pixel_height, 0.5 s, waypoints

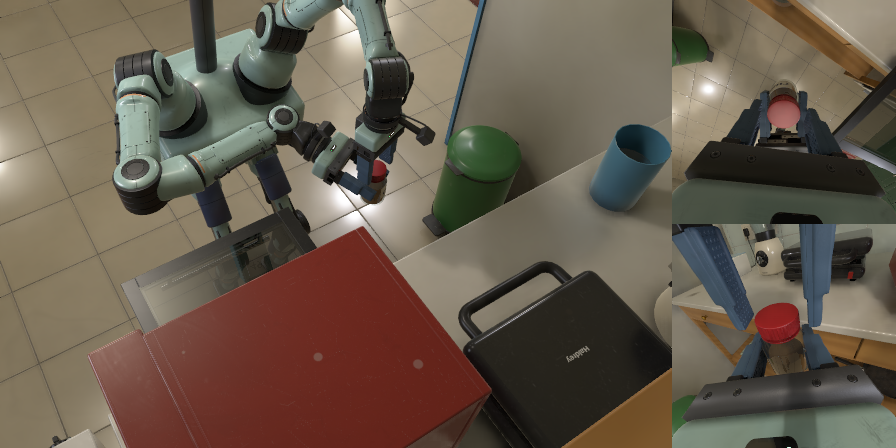R 114 996 819, 85 24 -46, -47 0 -88, 50. L 109 946 821, 0 100 0, -63 0 -78, 60. Camera 1072, 3 81 58, 100 -3 0

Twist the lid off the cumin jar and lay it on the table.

R375182077500500500490 L374166123500500500460
